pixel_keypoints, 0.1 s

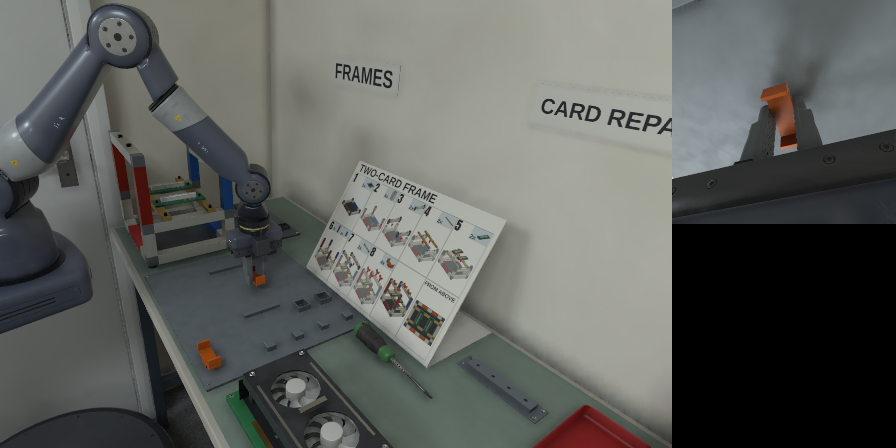R -182 120 969, -5 91 42, 82 -20 54, 21. Base. Camera 547, 5 -91 -41

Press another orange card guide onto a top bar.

R407479500405553505413550494
